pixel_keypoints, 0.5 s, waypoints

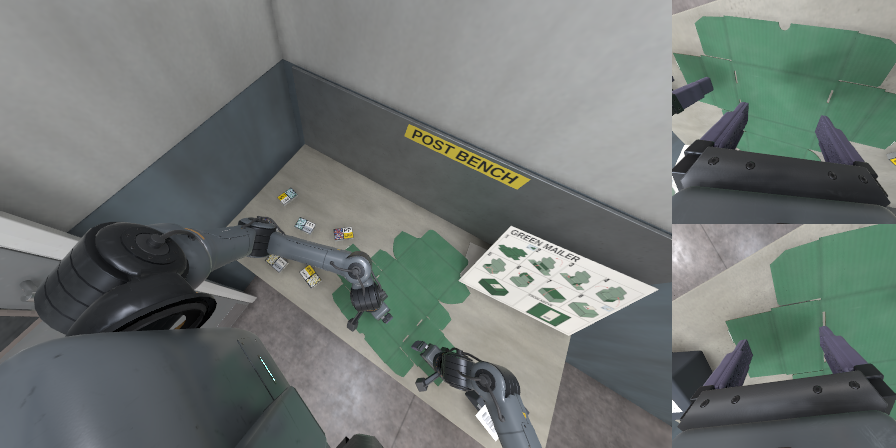R 307 450 750, 0 40 92, -67 -68 30, 94. L 141 277 759, 30 43 85, -58 -62 53, 94. Base. Camera 942, 0 -40 -92

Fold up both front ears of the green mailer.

R606708500 L507598594496586573517622611 B500500500
